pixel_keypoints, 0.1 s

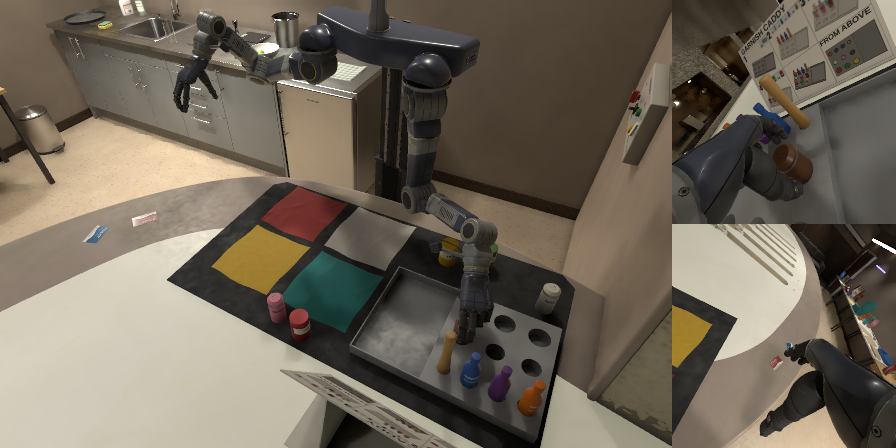R -441 -395 1357, 4 74 67, -69 50 -52, 96, tips 15 -12 123, 21 106 124, 4 106 125, -13 107 122, -28 104 102. L 319 255 1049, 0 88 48, 19 -47 86, 69, tips 15 -5 125, 24 -89 125, 6 -89 125, -10 -41 66, -21 -39 59. Base. Camera 989, -4 -74 -67

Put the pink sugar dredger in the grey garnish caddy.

R354262500 L635582481626622486629661478t500502500i500498500m500498500r500500500l500500500 B500500500
